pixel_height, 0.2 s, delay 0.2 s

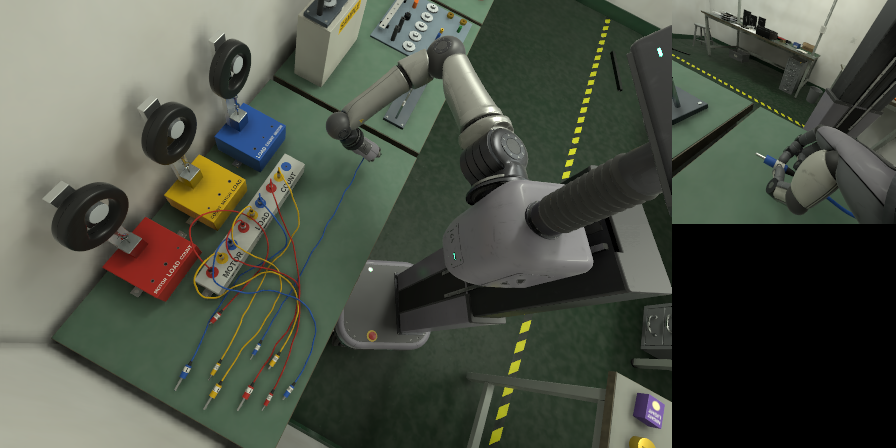R 248 840 582, 18 88 43, 88 5 -48, 0, tips 14 28 90, 16 46 92, 5 37 54, -9 35 49. Base. Camera 891, 16 92 36, 99 -17 0

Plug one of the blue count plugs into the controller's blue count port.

R356134108502474520499t501507497i501493496m500501499r500501498
